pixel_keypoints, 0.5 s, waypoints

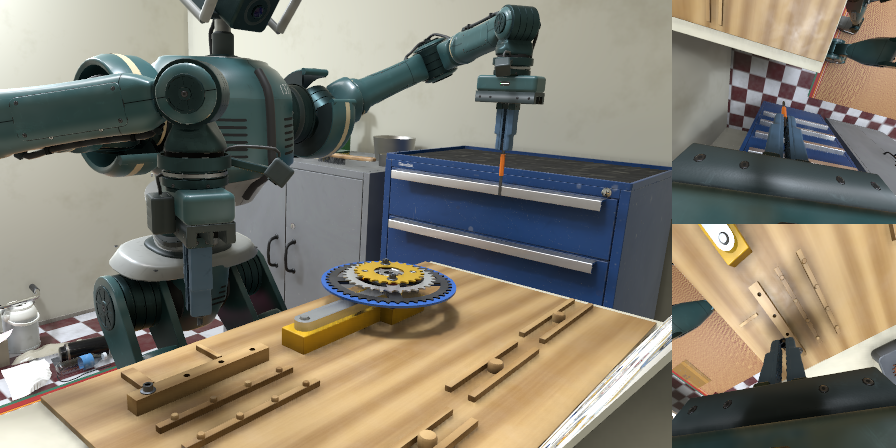R -142 79 587, -3 97 23, 46 22 -86, 8. L 309 -147 1046, -4 97 23, -76 -18 62, 4. Base. Camera 321, 4 -97 -23

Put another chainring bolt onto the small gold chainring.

R455421628444573602461574642 L673279500662379498671380502 B500500500
